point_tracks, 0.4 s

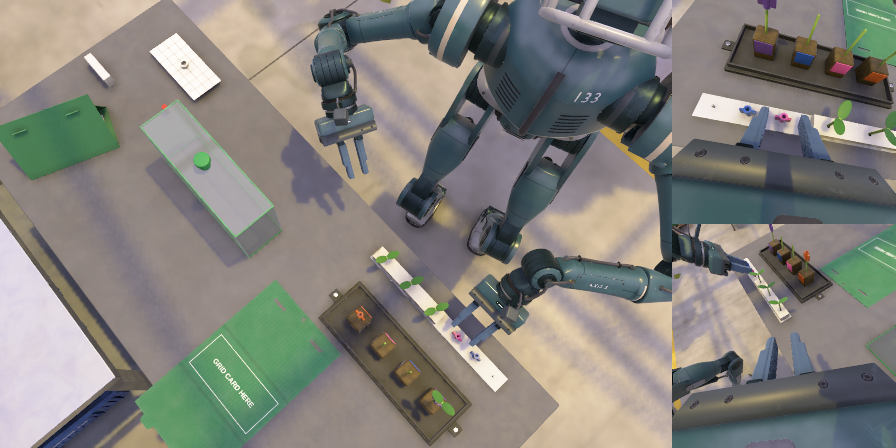R 43 -111 1071, 26 88 40, -94 32 -10, 20. L 273 224 1092, -56 66 50, -66 -72 22, 42. Base. Camera 1160, 0 -30 -95
0: (341.3, 112.6, 1.024)
1: (365.2, 165.9, 1.073)
2: (347.1, 172.0, 1.069)
10: (506.7, 295.7, 1.032)
11: (455.0, 318.6, 1.099)
12: (476.1, 341.1, 1.085)
base: (0.000, 0.000, 0.000)

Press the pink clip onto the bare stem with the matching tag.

0: (341.4, 112.5, 1.024)
1: (365.3, 165.9, 1.073)
2: (347.2, 171.9, 1.069)
10: (498.9, 301.1, 1.050)
11: (448.5, 323.3, 1.117)
12: (469.1, 345.5, 1.103)
